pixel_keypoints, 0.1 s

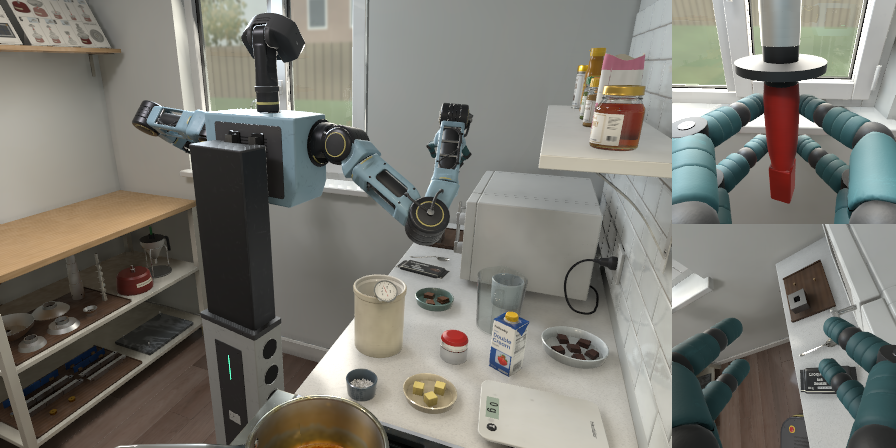R 336 -203 1360, 16 32 93, 74 59 -33, 58, tips 19 -38 131, 19 37 131, -19 37 131, -19 -37 131. L -306 -288 1850, 39 -31 87, 92 12 -37, 19, tips 19 16 130, 19 -19 130, -19 -18 131, -19 16 131. Base. Camera 650, -1 -94 -33

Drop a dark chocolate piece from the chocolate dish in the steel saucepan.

R629384472625408473644434453t500498500i500503500m500503500r500497500 L408402500427394501423393498t500471484i500542472m500543470r500460472 B500500500
